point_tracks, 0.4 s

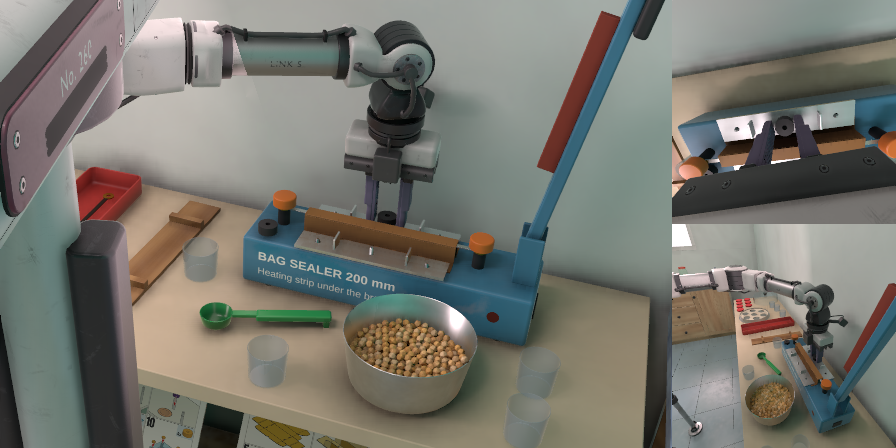R 65 -12 1210, -4 81 58, 97 17 -17, 28. Base. Camera 710, 7 -85 -52
0: (393.2, 132.8, 1.139)
1: (367.5, 210.3, 1.214)
2: (404.1, 216.7, 1.206)
base: (0.000, 0.000, 0.000)

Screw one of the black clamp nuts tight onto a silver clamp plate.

0: (394.7, 133.0, 1.138)
1: (375.7, 216.0, 1.203)
2: (397.1, 210.9, 1.215)
